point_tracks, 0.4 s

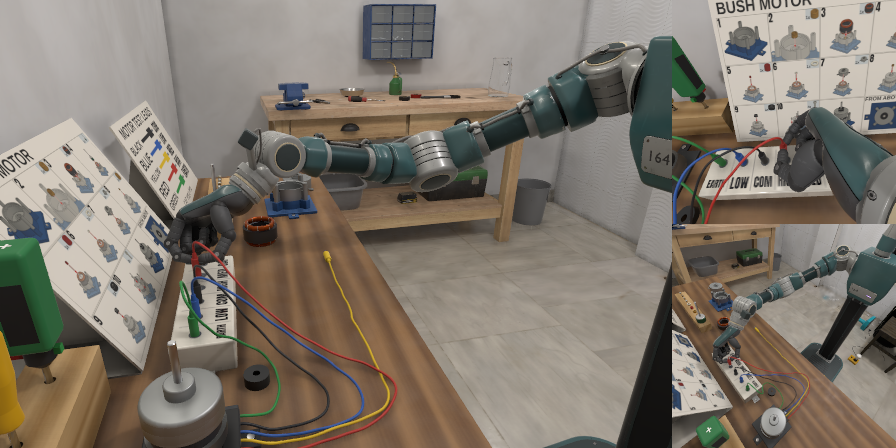R -210 65 678, -6 95 -30, -99 -3 11, 1, tips 18 35 106, 18 58 108, 7 45 62, -10 43 55, -22 43 50. Base. Camera 1222, -1 -92 -38
0: (205.5, 191.3, 0.713)
1: (201.0, 266.6, 0.677)
2: (187.5, 266.1, 0.679)
3: (0.018, 0.035, 0.106)
4: (0.018, 0.058, 0.108)
5: (0.007, 0.045, 0.062)
6: (-0.010, 0.043, 0.055)
7: (-0.022, 0.043, 0.050)
base: (0.000, 0.000, 0.000)

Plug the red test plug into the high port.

0: (208.0, 193.3, 0.715)
1: (202.2, 268.5, 0.679)
2: (189.2, 267.8, 0.681)
3: (0.019, 0.044, 0.102)
4: (0.020, 0.050, 0.103)
5: (0.007, 0.045, 0.063)
6: (-0.010, 0.044, 0.055)
